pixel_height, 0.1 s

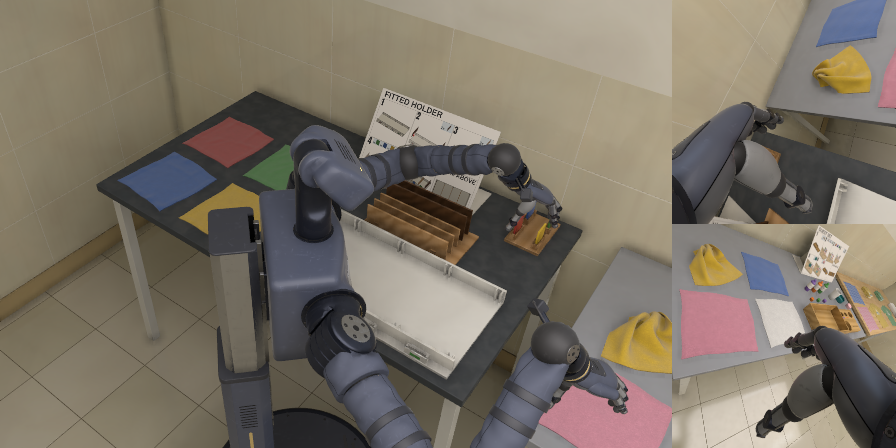R 466 1017 691, 0 100 0, 99 0 16, 96, tips 15 -12 123, 21 106 124, 4 106 125, -13 107 122, -28 104 102. L 505 1057 1218, 0 100 0, -99 0 -16, 96, tips 15 12 123, 21 -106 124, 4 -106 125, -13 -107 122, -28 -104 102. Base. Camera 1336, 2 66 75, 100 -2 0

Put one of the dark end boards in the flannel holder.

R579398319500500500500 L531223279 B500500574
